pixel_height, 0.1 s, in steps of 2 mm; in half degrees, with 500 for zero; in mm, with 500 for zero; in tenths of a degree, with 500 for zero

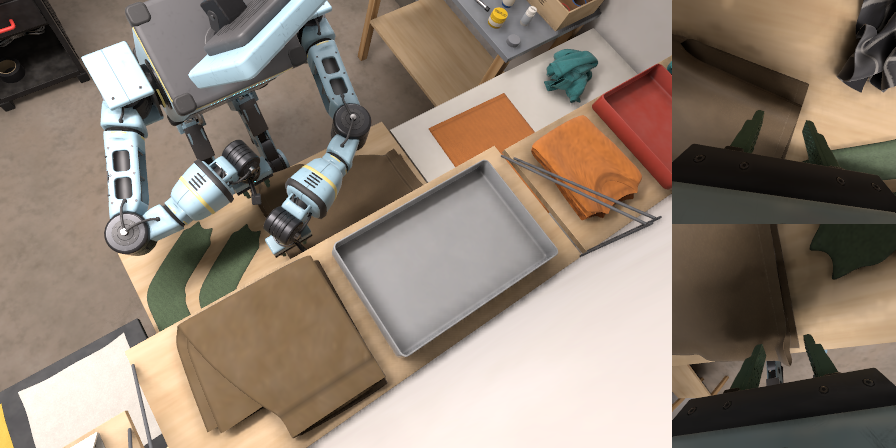R -107 1180 548, 12 99 8, -84 15 -53, 54. L 4 1177 376, 12 99 8, -84 15 -53, 55. Base. Camera 1988, 10 93 35, 99 -10 0

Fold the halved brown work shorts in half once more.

R256188403500500500500 L291246404500500500500 B500500500
